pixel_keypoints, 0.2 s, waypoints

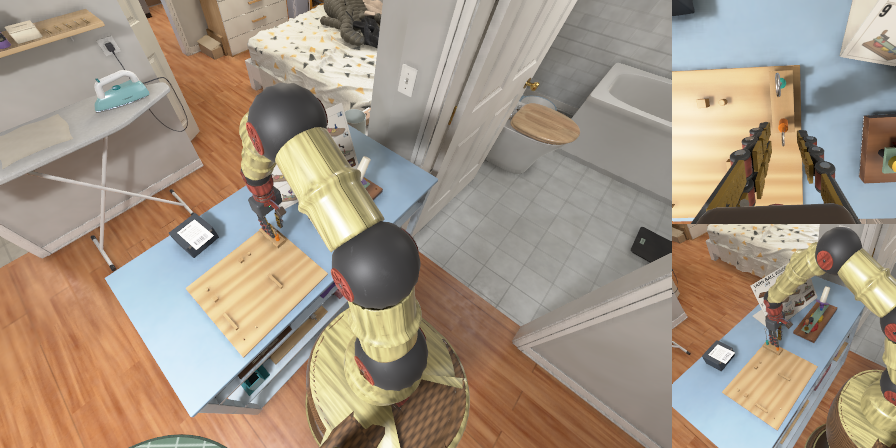R -220 11 1020, 0 57 82, 68 -61 41, 34. Base. Camera 967, 0 -56 -83

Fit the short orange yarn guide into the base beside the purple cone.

R431474505436507512441502498 B500499500
